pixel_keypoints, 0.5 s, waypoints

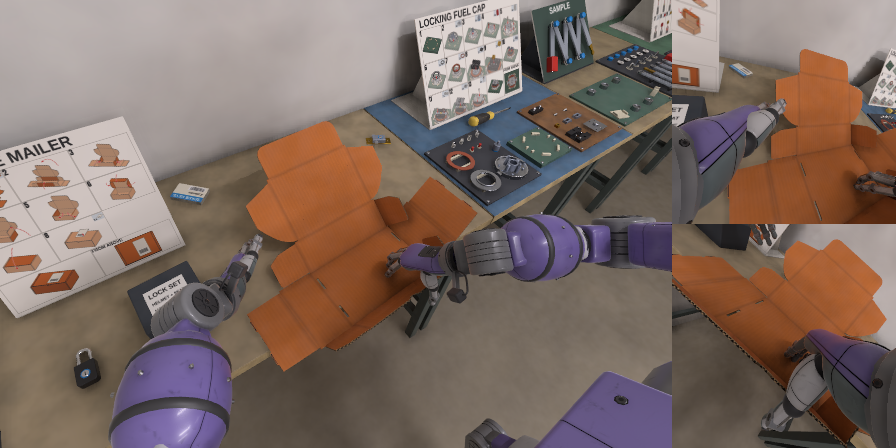R 162 133 781, 1 66 75, -75 -49 44, 94, tips 16 -6 124, 21 104 125, 5 104 125, -13 104 122. L -104 99 679, 70 21 68, 52 50 -69, 30, tips 55 -104 74, 27 -143 97, 4 -153 102, -18 -145 97. Base. Camera 1520, 3 -64 -77

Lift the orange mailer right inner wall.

R582546512595617509556580504t499500500i500500500m500481503r500500500 L369572497437587497425568498t500500500m499500500r500500500 B500500500
